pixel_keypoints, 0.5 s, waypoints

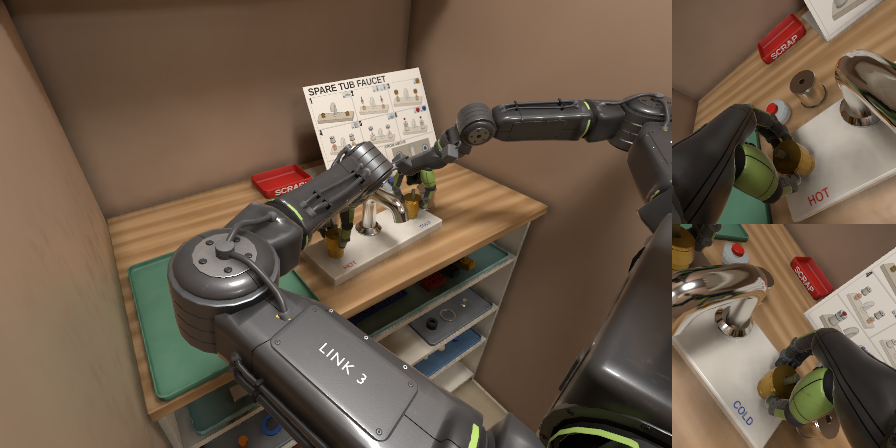R 180 -55 840, 2 83 56, -87 -27 42, 35, tips 16 22 124, 24 71 125, 6 72 125, -10 41 57, -21 41 52. L -3 25 723, 2 82 57, 60 45 -66, 35, tips 13 -22 124, 24 -72 125, 6 -71 124, -10 -41 58, -21 -40 52. Base. Camera 505, -1 -82 -57

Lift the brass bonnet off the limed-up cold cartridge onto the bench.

R580394500583462520568466481t500520495i499490498m500489497r499501498l500501499 L498439503508517525489515479t507478494i498512498m500507498r500499499l500498498 B500500500
